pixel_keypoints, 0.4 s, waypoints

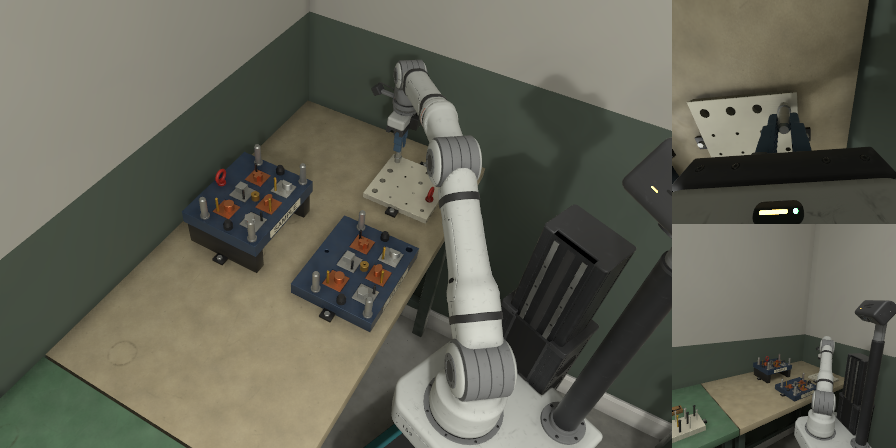R 174 -216 1645, -4 67 74, 50 -63 60, 15. Base. Camera 1142, 4 -67 -74

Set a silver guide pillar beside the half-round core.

R570325483562381487565376482 B500500500
